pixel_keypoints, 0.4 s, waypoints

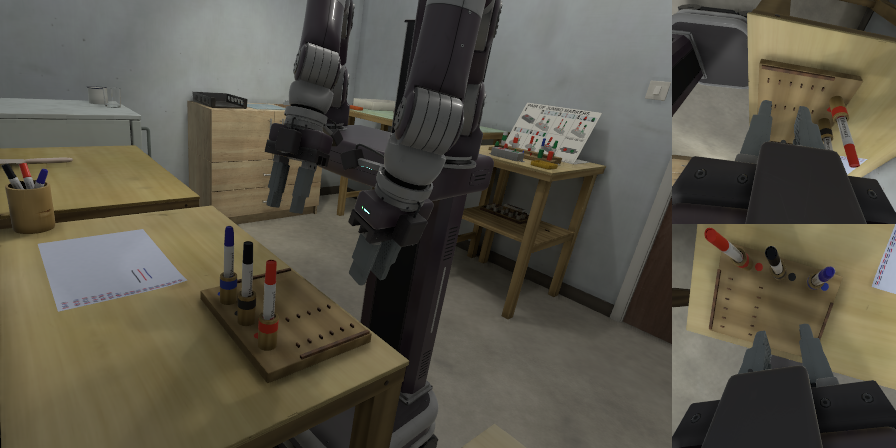R -83 -35 701, -23 97 7, -89 -24 39, 34. L 47 65 599, -26 81 52, -80 12 -59, 28. Base. Camera 1155, 10 -93 -35

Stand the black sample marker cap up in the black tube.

done
